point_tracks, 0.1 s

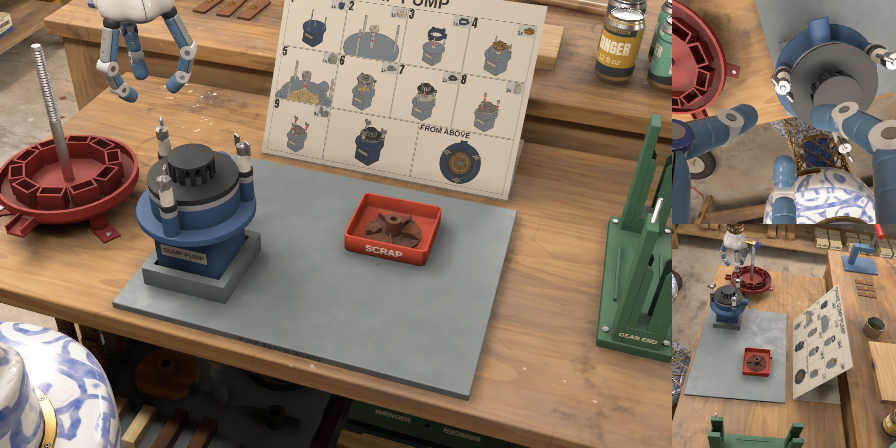R -231 -176 949, 0 78 63, 46 56 -69, 44, tips 0 -30 146, 26 15 147, -26 15 146. Base. Camera 1530, 1 -79 -62
0: (130.7, -15.9, 0.873)
1: (139.2, 68.4, 0.971)
2: (154.3, 91.0, 0.926)
3: (0.000, -0.030, 0.146)
4: (0.026, 0.015, 0.147)
5: (-0.026, 0.015, 0.146)
base: (0.000, 0.000, 0.000)

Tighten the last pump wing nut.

0: (109.1, -29.3, 0.827)
1: (113.7, 63.0, 0.920)
2: (142.2, 82.3, 0.882)
3: (0.000, -0.031, 0.147)
4: (0.026, 0.016, 0.147)
